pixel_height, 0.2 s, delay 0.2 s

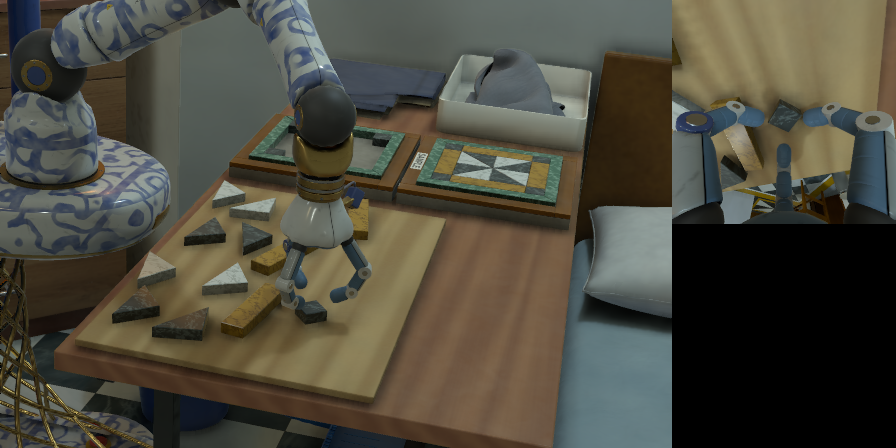R 17 682 1295, 0 100 1, 47 1 -88, 47, tips 0 -32 132, 27 16 133, -27 16 132. Base. Camera 723, 3 40 91, 100 -7 0

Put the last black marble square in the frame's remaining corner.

R311301038500500500500t500500500i500500500m500500500 B500500500
